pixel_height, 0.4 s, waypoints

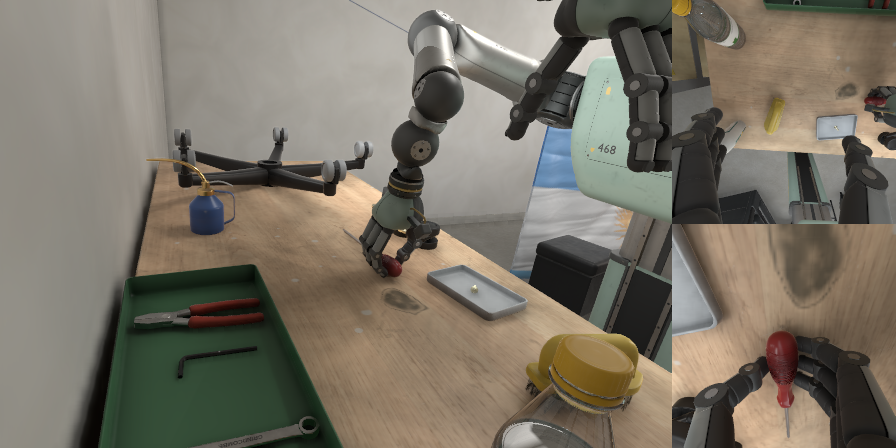R 123 320 678, -6 99 14, -92 0 -39, 26, tips 0 -23 145, 23 18 146, 0 20 145, -23 16 146. L 229 34 372, 0 100 0, -35 0 94, 126, tips 0 76 145, 23 -74 147, 0 -74 147, -23 -74 147. Camera 344, 3 35 94, 100 -7 0

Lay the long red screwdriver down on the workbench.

R386261024500500500485t500529487i500483493m500484494r500484493 L577135310500500500500
